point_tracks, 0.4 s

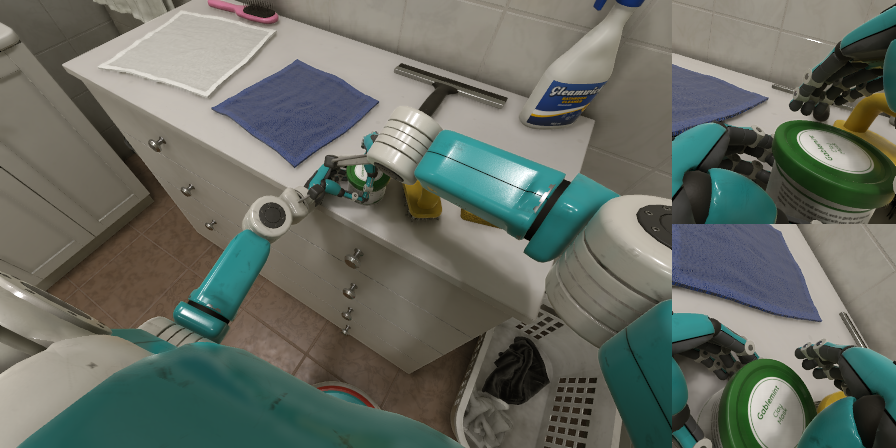R 46 -81 468, -13 48 87, 6 -87 49, 63, tips 10 -19 75, 14 81 75, 3 82 76, -8 82 73, -19 79 60. L 34 -69 492, 94 7 33, 8 90 -43, 50, tips 10 1 83, 13 -61 83, 3 -58 83, -9 -54 80, -18 -54 72. Camera 404, 0 -53 -85
0: (386.2, 108.6, 0.364)
1: (364.2, 193.0, 0.448)
2: (364.7, 150.6, 0.488)
3: (0.010, -0.019, 0.075)
4: (0.014, 0.081, 0.075)
5: (0.003, 0.082, 0.076)
6: (-0.008, 0.082, 0.073)
7: (-0.019, 0.079, 0.060)
10: (282.6, 171.4, 0.452)
11: (358.5, 199.6, 0.477)
12: (353.7, 163.3, 0.507)
13: (0.010, 0.001, 0.083)
14: (0.013, -0.061, 0.083)
15: (0.003, -0.058, 0.083)
16: (-0.009, -0.054, 0.080)
17: (-0.018, -0.054, 0.072)

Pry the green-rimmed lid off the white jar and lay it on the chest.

0: (385.8, 111.8, 0.366)
1: (364.0, 195.0, 0.451)
2: (364.6, 152.7, 0.491)
3: (0.010, -0.020, 0.075)
4: (0.014, 0.081, 0.074)
5: (0.003, 0.082, 0.075)
7: (-0.020, 0.079, 0.059)
10: (282.5, 171.5, 0.452)
11: (357.9, 195.7, 0.480)
12: (354.1, 167.1, 0.504)
13: (0.013, -0.045, 0.073)
14: (0.014, -0.034, 0.078)
15: (0.003, -0.045, 0.080)
16: (-0.008, -0.050, 0.080)
